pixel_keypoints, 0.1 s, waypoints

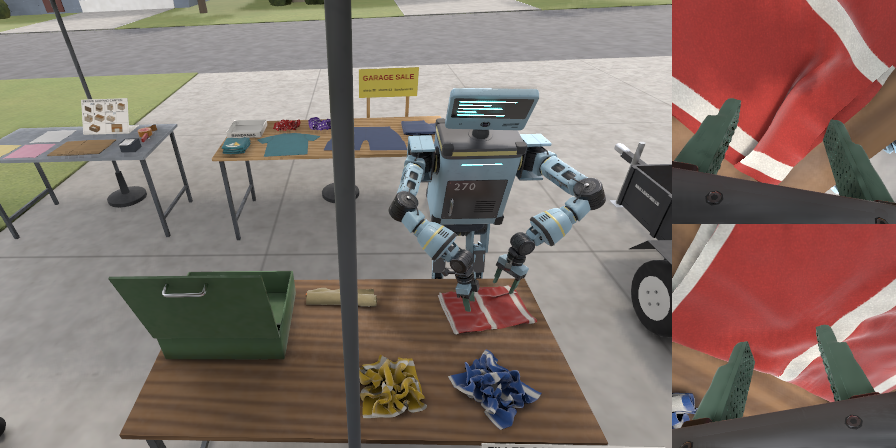R 533 316 1624, 29 84 45, 50 -54 68, 50. L 698 256 1700, -15 86 49, -58 -48 66, 66. Base. Camera 1265, -5 -83 -56

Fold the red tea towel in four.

R629582498630626498636608497 L674553501655580500673597502 B500500500
